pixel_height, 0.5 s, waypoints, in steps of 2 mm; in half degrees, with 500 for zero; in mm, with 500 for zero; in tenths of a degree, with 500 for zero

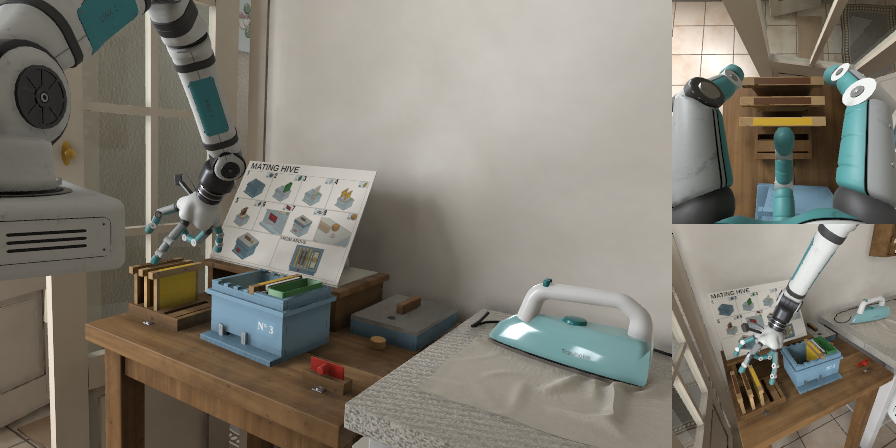R -347 253 1214, -47 82 33, 88 46 11, 114, tips 0 -80 147, 76 -24 147, 56 77 144, 12 -16 109, -90 -30 144. Base. Camera 1227, 1 15 99, 100 -5 0

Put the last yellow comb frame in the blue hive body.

R172258468500499500499t500499500i500500500m500500500r500500501l499499499 B500500500
